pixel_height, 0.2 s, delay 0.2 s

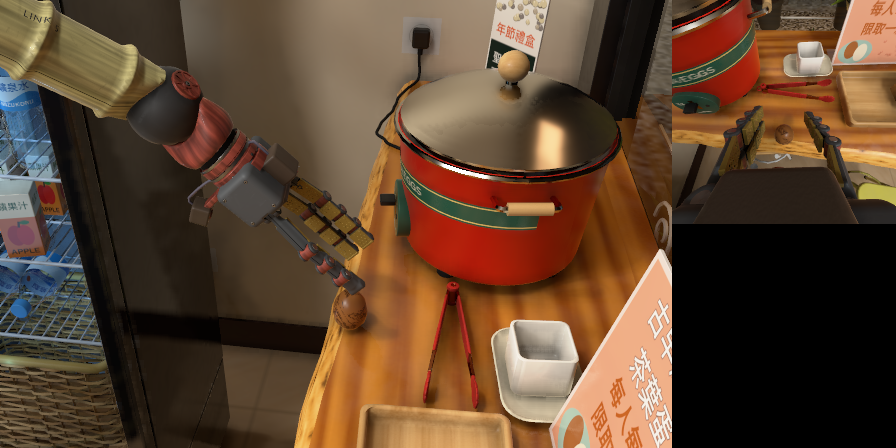R 16 541 699, 71 71 -4, -5 -1 -100, 66. Camera 649, 0 57 82, 100 0 0

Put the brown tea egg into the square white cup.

R347258107500500501500
